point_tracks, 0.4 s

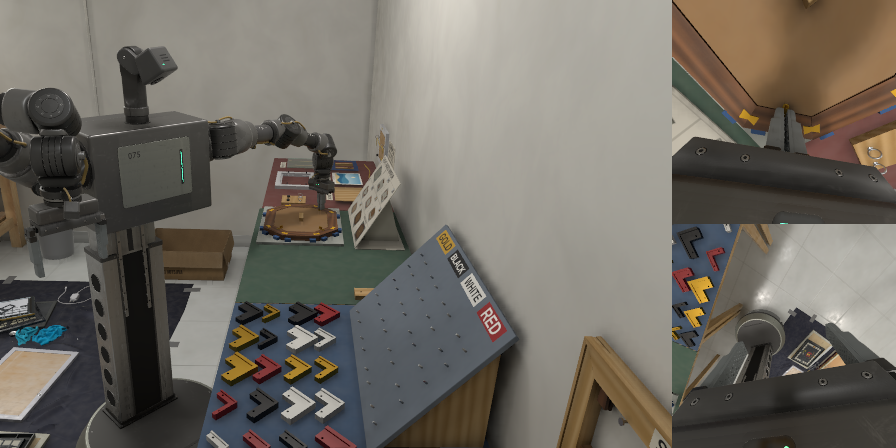R -511 71 1046, -4 93 37, -67 25 -70, 110. L -64 -75 2334, -4 92 38, -74 -29 61, 3. Base. Camera 1643, 5 -93 -37
0: (62.4, 201.3, 1.001)
1: (103.8, 250.0, 1.091)
2: (35.9, 270.0, 1.000)
10: (321.0, 179.1, 2.288)
11: (318.2, 204.9, 2.341)
12: (322.0, 206.3, 2.327)
base: (0.000, 0.000, 0.000)

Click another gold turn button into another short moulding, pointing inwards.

0: (66.6, 197.8, 1.006)
1: (107.0, 247.0, 1.096)
2: (39.6, 266.1, 1.005)
10: (321.5, 179.2, 2.292)
11: (318.7, 205.1, 2.342)
12: (322.1, 206.3, 2.330)
